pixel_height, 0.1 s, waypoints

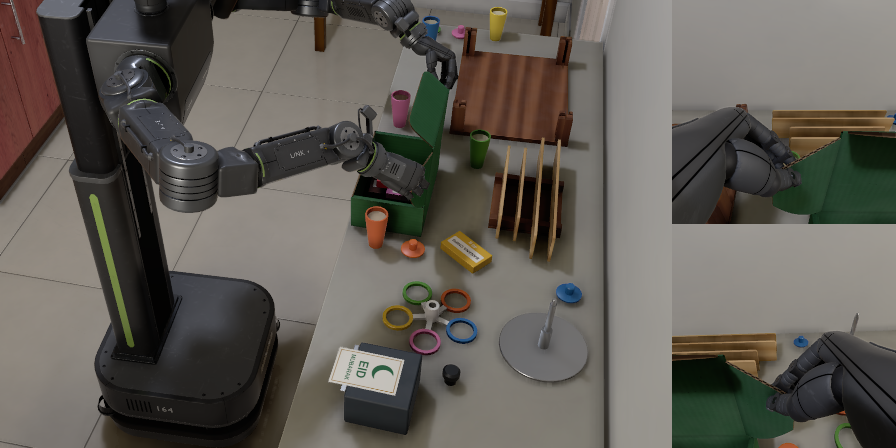R 151 1065 1274, 36 75 55, 84 0 -54, 0, tips 13 32 105, 17 44 106, 3 44 106, -11 43 103, -23 41 92. L 226 1065 1575, 6 76 -65, -100 0 -9, 0, tips 13 -33 105, 18 -45 105, 4 -45 105, -11 -43 103, -23 -42 92. Base. Camera 1257, 0 68 73, 100 0 0

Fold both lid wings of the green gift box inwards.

R416176192500502500500t501517493i500494496m500496498r500497499l500499500 L440087192500500500500t501481493i499506498m500504498r501504498l500501500 B500499500
